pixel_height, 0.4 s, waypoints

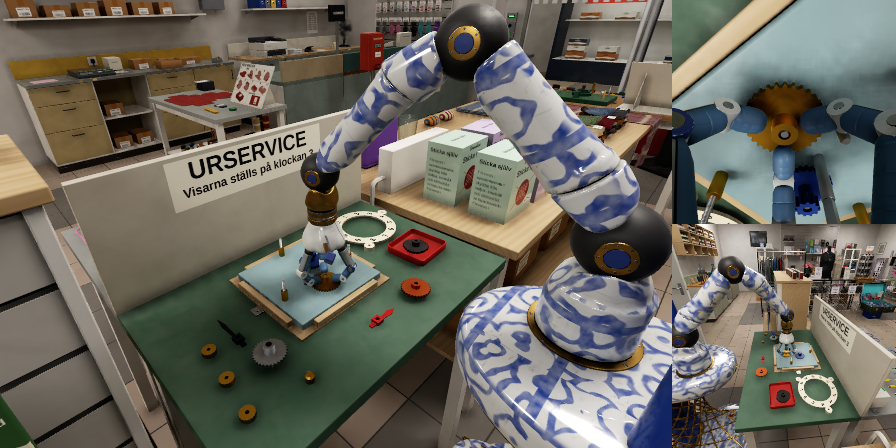R -36 515 665, 0 100 0, -94 0 35, 29, tips 0 -23 133, 20 11 133, -18 10 132. Base. Camera 549, -1 49 87, 100 2 0

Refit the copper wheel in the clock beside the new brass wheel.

R325251104499499499512t500495500i506503500m494503500 B500500500
